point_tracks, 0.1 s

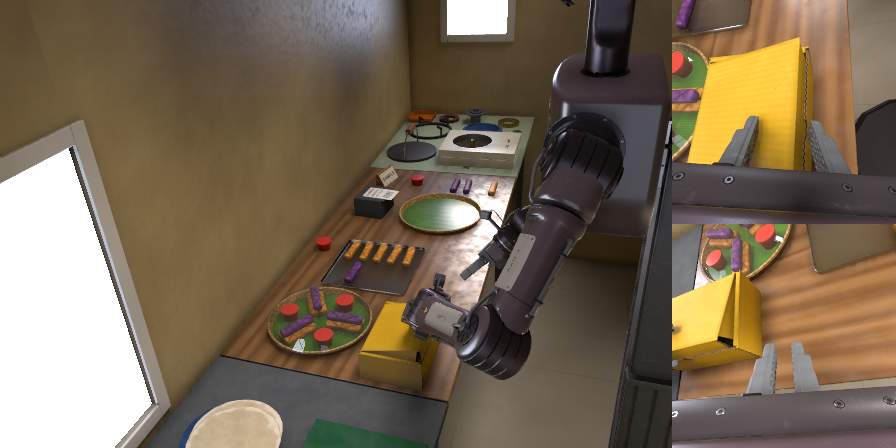R 348 133 1613, -66 64 40, 39 -16 91, 15. L 216 251 1472, 8 33 94, 91 37 -20, 51. Base. Camera 1853, -9 -87 -48
0: (500.0, 244.7, 1.566)
1: (464.2, 274.4, 1.598)
2: (466.8, 271.3, 1.629)
10: (426.9, 317.1, 1.359)
11: (437.4, 332.2, 1.465)
12: (410.1, 320.6, 1.479)
base: (0.000, 0.000, 0.000)

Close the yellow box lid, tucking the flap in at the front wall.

0: (500.0, 244.7, 1.566)
1: (464.2, 274.5, 1.597)
2: (466.8, 271.3, 1.629)
10: (425.0, 319.7, 1.366)
11: (439.5, 335.2, 1.467)
12: (411.8, 325.6, 1.485)
